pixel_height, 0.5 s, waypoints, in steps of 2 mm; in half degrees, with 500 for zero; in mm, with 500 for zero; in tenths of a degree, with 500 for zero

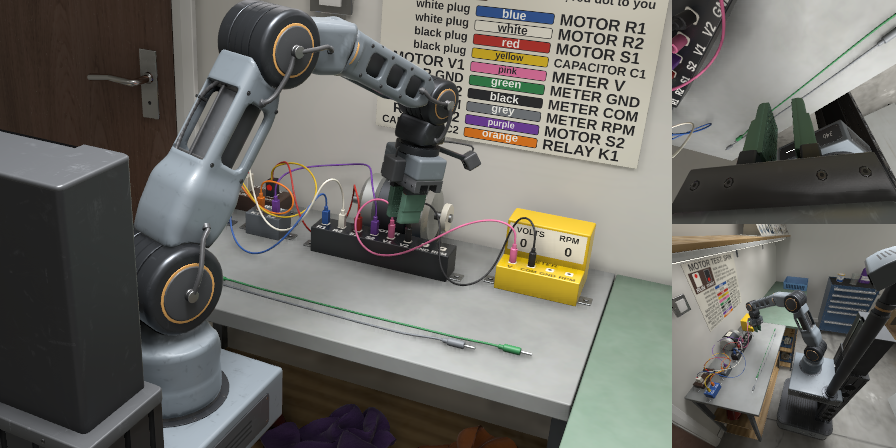R 127 538 1249, -13 99 -7, 50 1 -87, 19. Base. Camera 1492, 1 41 91, 100 -3 0

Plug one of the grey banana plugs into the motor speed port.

R309213471487566561500 B500500500
